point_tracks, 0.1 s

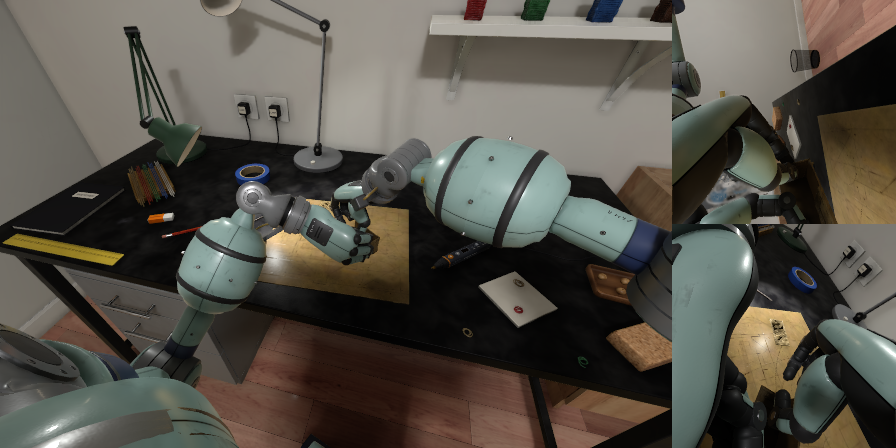R 26 13 604, 0 76 65, -59 -52 61, 5, tips 18 32 107, 18 62 108, 7 43 73, -10 41 64. L 57 45 547, 69 12 72, -58 -50 64, 0, tips 17 -41 124, 18 -52 125, 6 -45 63, -10 -43 55. Camera 477, -1 -77 -64
0: (349.1, 179.9, 0.526)
1: (351.2, 232.5, 0.596)
2: (343.7, 226.1, 0.611)
3: (0.018, 0.032, 0.107)
4: (0.018, 0.062, 0.108)
5: (0.007, 0.043, 0.073)
6: (-0.010, 0.041, 0.064)
10: (319.1, 242.7, 0.461)
11: (361.7, 244.0, 0.554)
12: (368.6, 249.8, 0.541)
13: (0.017, -0.041, 0.124)
14: (0.018, -0.052, 0.125)
15: (0.006, -0.045, 0.063)
16: (-0.010, -0.043, 0.055)

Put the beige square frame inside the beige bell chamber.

0: (348.2, 170.9, 0.517)
1: (350.4, 225.4, 0.586)
2: (342.9, 219.1, 0.602)
4: (0.018, 0.061, 0.108)
6: (-0.010, 0.041, 0.065)
10: (319.0, 242.7, 0.461)
11: (361.6, 244.0, 0.554)
12: (368.6, 249.9, 0.541)
13: (0.021, -0.053, 0.120)
14: (0.019, -0.039, 0.119)
15: (0.006, -0.045, 0.062)
16: (-0.010, -0.042, 0.056)
